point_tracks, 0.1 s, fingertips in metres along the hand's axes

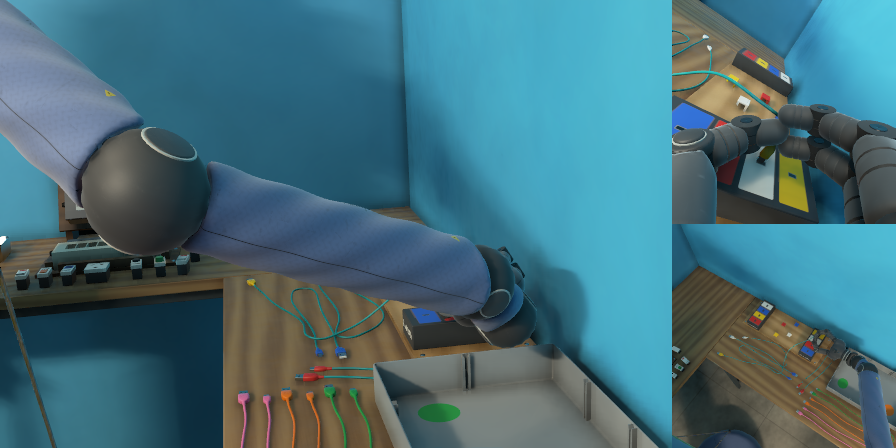R 212 87 1412, -1 -12 99, 83 -56 -6, 0, tips 0 -8 159, 15 4 161, -15 5 160. Base. Camera 537, -6 -97 -24
0: (485.1, 294.0, 1.293)
1: (466.3, 282.4, 1.413)
2: (477.1, 275.2, 1.412)
3 thumb: (0.000, -0.008, 0.159)
4 index: (0.015, 0.004, 0.161)
5 middle: (-0.015, 0.005, 0.160)
base: (0.000, 0.000, 0.000)

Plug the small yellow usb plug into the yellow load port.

0: (485.4, 294.0, 1.293)
1: (466.6, 282.3, 1.413)
2: (477.4, 275.2, 1.412)
3 thumb: (0.000, -0.001, 0.154)
4 index: (0.015, -0.002, 0.157)
5 middle: (-0.015, 0.000, 0.157)
